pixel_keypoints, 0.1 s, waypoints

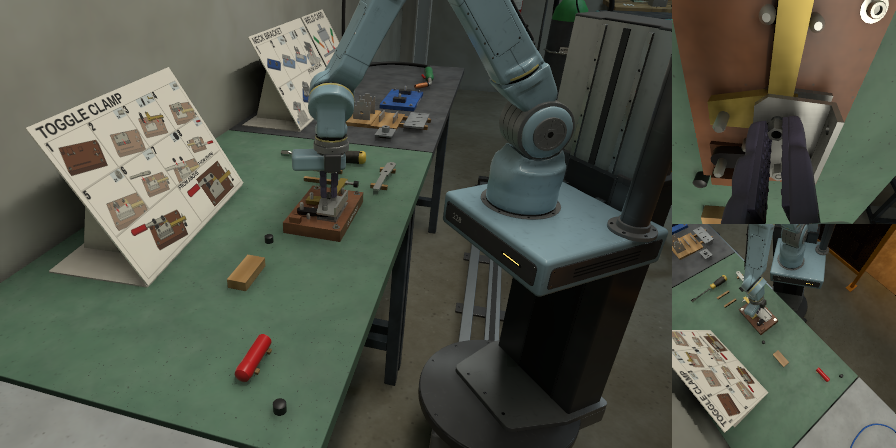R -10 -68 1054, -1 87 49, 100 -3 7, 9. Base. Camera 1363, 1 -87 -49

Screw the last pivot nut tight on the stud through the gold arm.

R494368500490450504499452496 B500500500
